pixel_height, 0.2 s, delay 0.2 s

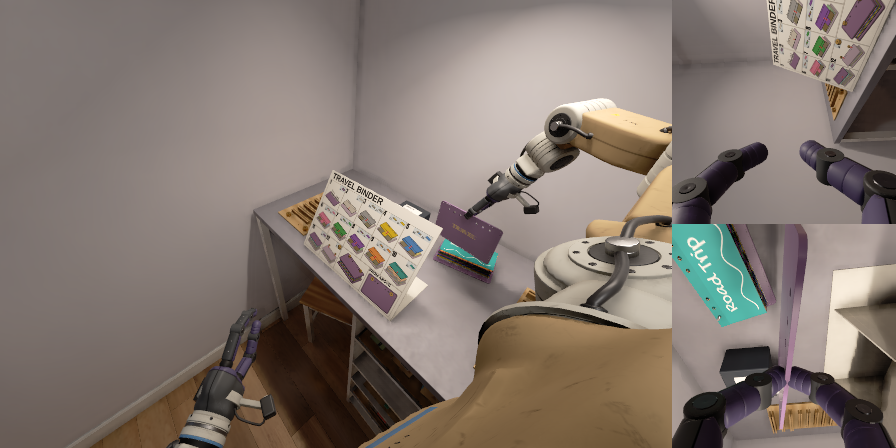R 380 427 565, -26 92 29, -83 -6 -56, 0, tips 0 -5 145, 0 8 146. L -155 441 250, 15 0 99, 0 100 0, 24, tips 0 20 146, 0 -20 147. Base. Head -40 39. Camera 671, 0 63 77, 100 0 0

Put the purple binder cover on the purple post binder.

R469211252503499501500t500528480i500458466 L252316229500500500499t500500500i500500500 B500500500 E501500
